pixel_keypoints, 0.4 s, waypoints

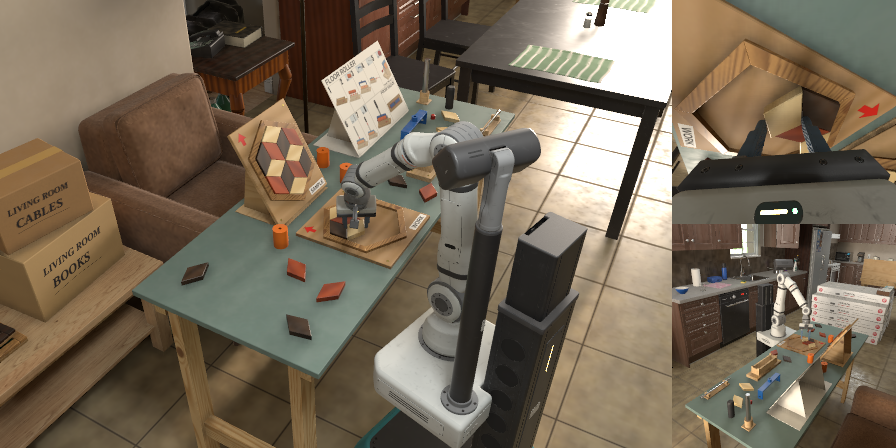R 58 -2 1903, 1 50 86, -100 1 1, 50. Base. Camera 1179, 0 -80 -60

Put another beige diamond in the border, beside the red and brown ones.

R519465501533498501504499501
